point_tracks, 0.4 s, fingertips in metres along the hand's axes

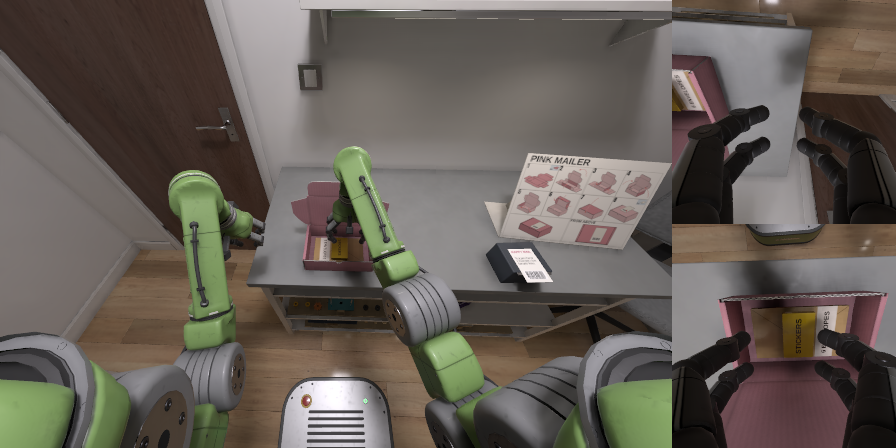R 37 34 681, 0 64 77, -100 -3 2, 65, tips 18 -40 146, 18 41 146, -18 41 146, -18 -41 146. L -246 38 632, 0 34 94, -100 0 0, 29, tips 18 22 146, 18 -22 146, -18 -22 146, -18 22 146. Base. Head 0 50. Camera 679, 0 -64 -77
0: (349.1, 206.8, 0.589)
1: (361.2, 234.7, 0.680)
2: (333.1, 233.9, 0.682)
3 thumb: (0.018, -0.040, 0.146)
4 index: (0.018, 0.041, 0.146)
5 middle: (-0.018, 0.041, 0.146)
6 ring: (-0.018, -0.041, 0.146)
10: (228.8, 221.5, 0.519)
11: (239.1, 236.4, 0.632)
12: (256.4, 236.4, 0.632)
13 thumb: (0.018, 0.022, 0.146)
14 index: (0.018, -0.022, 0.146)
15 middle: (-0.018, -0.022, 0.146)
16 ring: (-0.018, 0.022, 0.146)
base: (0.000, 0.000, 0.000)
head: (-0.001, 0.873)

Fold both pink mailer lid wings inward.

0: (349.7, 197.4, 0.564)
1: (362.3, 227.7, 0.655)
2: (333.1, 226.9, 0.657)
5 middle: (-0.018, 0.040, 0.146)
10: (223.2, 211.7, 0.494)
11: (234.9, 229.0, 0.606)
12: (253.0, 229.0, 0.606)
14 index: (0.018, -0.023, 0.147)
15 middle: (-0.018, -0.022, 0.147)
16 ring: (-0.018, 0.023, 0.146)
